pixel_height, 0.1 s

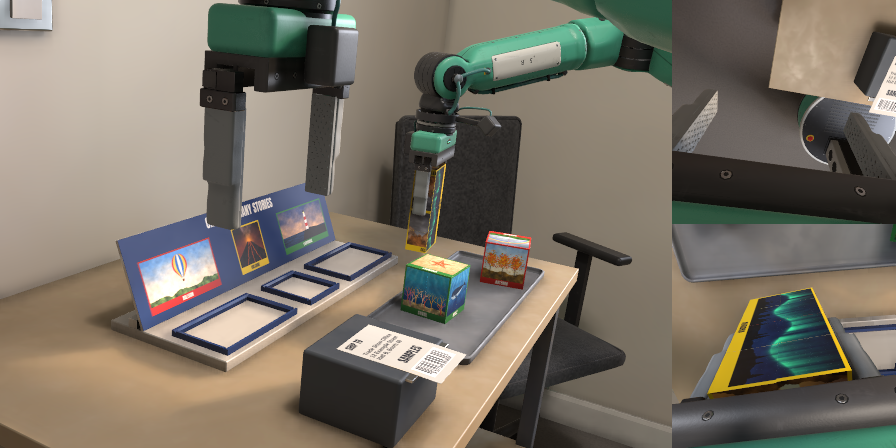R 176 283 1138, 0 100 0, -39 0 -92, 69. L -31 119 474, 0 100 0, 47 0 88, 110. Base. Camera 401, 2 28 96, 100 -9 0

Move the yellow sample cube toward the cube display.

R417197120500461501494 L276190282500500500500 B500500500
